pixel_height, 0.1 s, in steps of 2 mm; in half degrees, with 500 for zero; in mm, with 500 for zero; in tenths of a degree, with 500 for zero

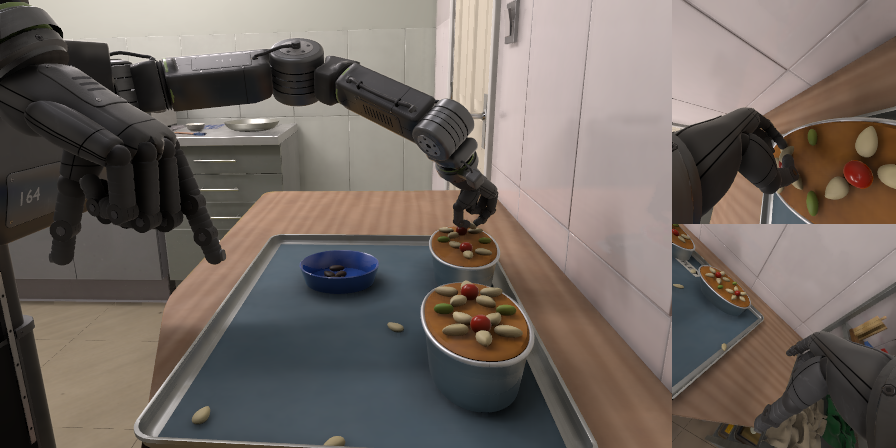R -129 108 321, 0 100 0, 100 0 -7, 61, tips 12 -11 103, 13 89 104, 5 36 62, -8 33 55, -18 33 50. L 222 263 869, -13 97 22, -87 0 -50, 4, tips 15 -26 91, 15 -49 92, 6 -37 57, -8 -35 50, -18 -34 45. Base. Camera 1273, -1 28 96, 100 2 0

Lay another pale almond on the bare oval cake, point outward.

R137249583500500500499t500501500i500499500m500500500l500500500 L470232499500497500496t501496498i500503498m500500500r500500500l500500500 B500500500
